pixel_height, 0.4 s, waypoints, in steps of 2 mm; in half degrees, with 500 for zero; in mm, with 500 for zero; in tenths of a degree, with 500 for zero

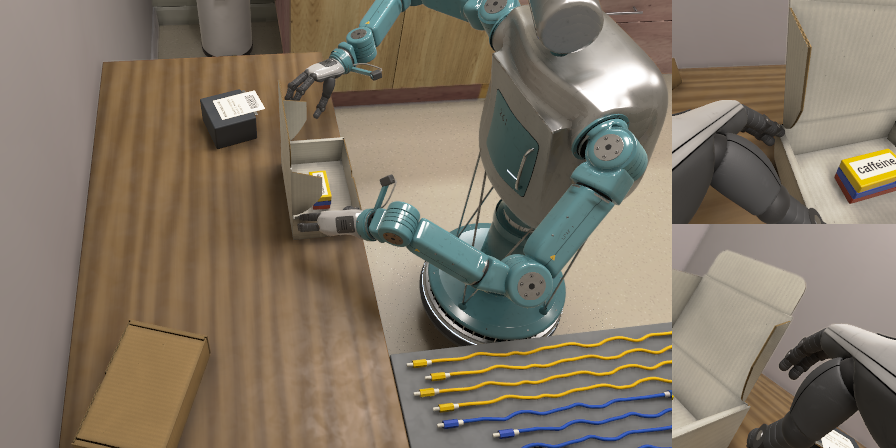R -13 1024 1152, -38 73 -57, -67 -64 -38, 70, tips 15 4 125, 21 89 125, 4 89 125. L 49 1079 865, -13 73 67, 98 -3 21, 96, tips 20 15 122, 23 -106 124, 4 -107 125. Base. Camera 1940, 5 79 62, 100 -6 0

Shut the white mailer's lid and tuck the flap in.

R303108457500500500501t500500500i500500500m500500500 L328220422498500498495t483492501i494500500m500500500 B500500500
